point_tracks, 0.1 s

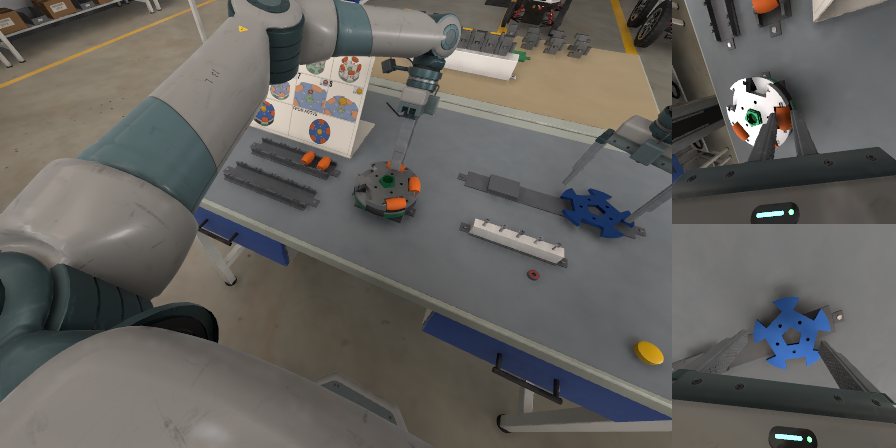R 600 -62 629, 0 60 80, 56 66 -50, 128. L 149 -149 672, -18 84 51, 41 -41 82, 25. Base. Camera 524, 0 -60 -80
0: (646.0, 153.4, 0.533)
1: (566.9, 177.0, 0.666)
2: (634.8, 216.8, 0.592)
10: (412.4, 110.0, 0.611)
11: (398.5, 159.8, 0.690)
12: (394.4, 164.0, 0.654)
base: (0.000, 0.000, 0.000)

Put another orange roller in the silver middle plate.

0: (645.9, 153.3, 0.533)
1: (566.8, 177.0, 0.666)
2: (634.7, 216.8, 0.592)
10: (412.3, 110.3, 0.611)
11: (399.1, 159.4, 0.697)
12: (393.6, 165.0, 0.648)
